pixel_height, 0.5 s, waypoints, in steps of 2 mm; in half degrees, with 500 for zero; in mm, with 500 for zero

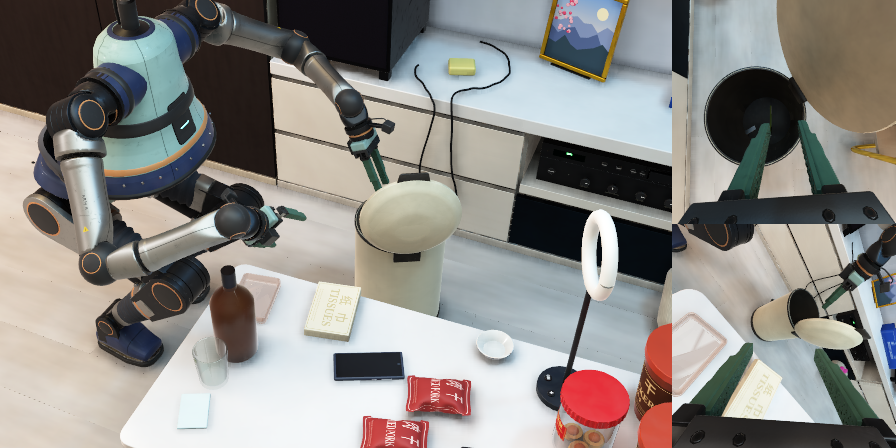R -118 1245 1399, 39 67 63, 74 -64 23, 80. L 104 1359 1697, 35 91 -23, -37 -9 -92, 36. Camera 1857, 0 66 75, 100 1 0

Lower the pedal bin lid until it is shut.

R285229306 L375151321487479504500
